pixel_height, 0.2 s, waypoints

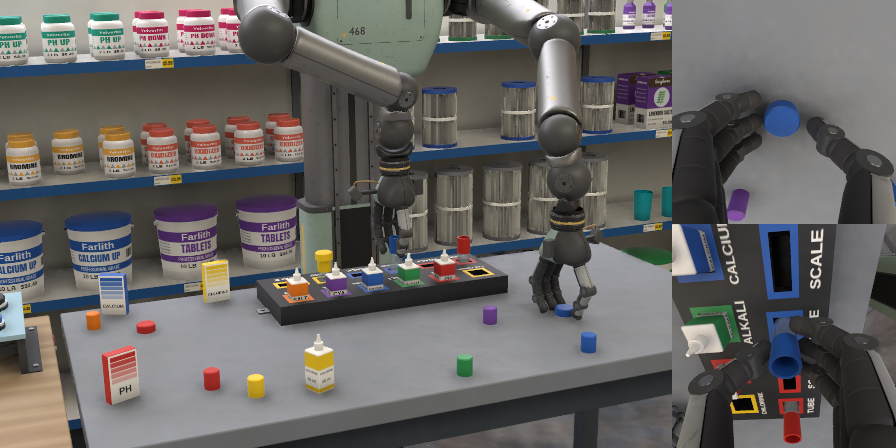R 106 523 1819, 1 100 0, -34 1 94, 21, tips 0 -19 145, 23 14 146, 0 20 147, -23 14 146. L 398 590 1637, 0 100 -1, 55 0 -83, 41, tips 0 31 145, 23 -29 146, 0 -28 146, -23 -28 146. Base. Camera 608, -1 25 97, 100 3 0

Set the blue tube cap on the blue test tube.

R395250075500500500485t500504499i500500500m500493498r500500500 L563306015500500500490t500494500i500507500m500504500r500504500 B500500500
